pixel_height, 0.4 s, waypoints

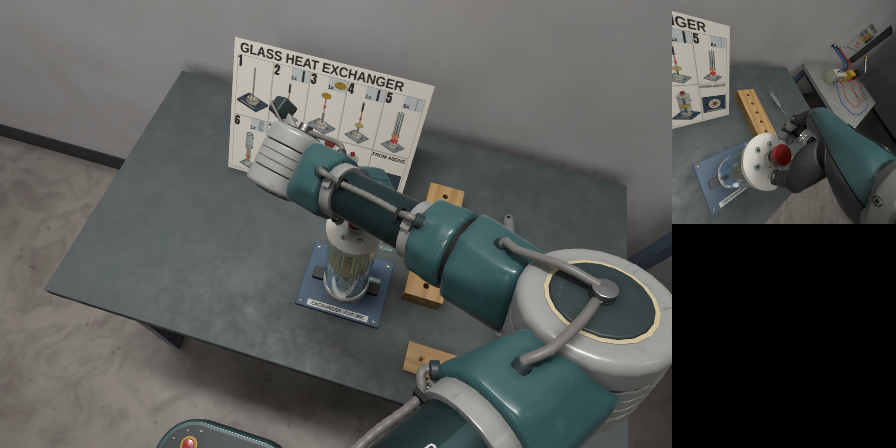R 59 602 329, 0 100 -1, 95 0 31, 44, tips 15 17 124, 23 76 125, 6 76 125, -10 41 66, -22 39 59. Base. Camera 918, 4 89 46, 100 -4 0

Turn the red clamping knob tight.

R356213316500407501500t500500500i500500500m500499500r500500500l500500500 B500500500
